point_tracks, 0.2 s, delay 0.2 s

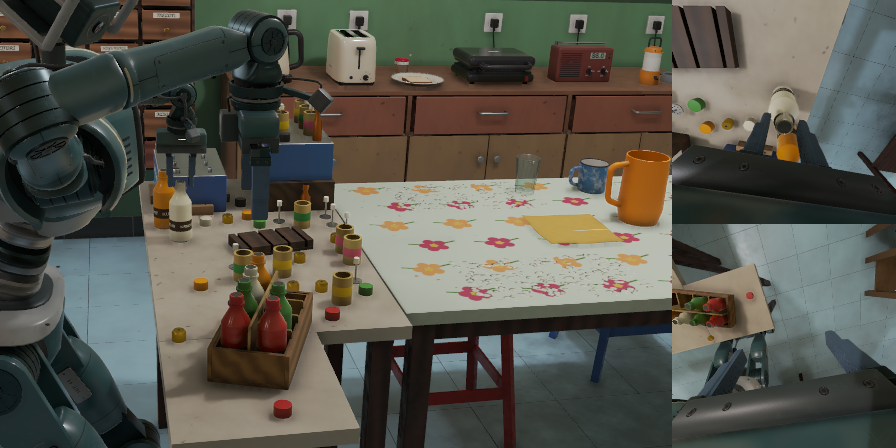R -109 -39 1259, -5 94 35, 20 35 -91, 110. L -359 -99 2197, -7 93 35, -97 1 -23, 36. Base. Camera 838, 5 -94 -35
0: (254.8, 105.3, 1.217)
1: (247.5, 178.7, 1.319)
2: (259.1, 210.7, 1.200)
10: (180.4, 129.8, 2.155)
11: (167.2, 180.1, 2.190)
12: (191.9, 180.1, 2.203)
base: (0.000, 0.000, 0.000)

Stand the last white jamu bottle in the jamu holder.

0: (255.0, 105.1, 1.217)
1: (247.7, 178.6, 1.318)
2: (259.3, 210.5, 1.200)
10: (180.3, 129.9, 2.155)
11: (175.2, 180.1, 2.194)
12: (184.0, 180.1, 2.199)
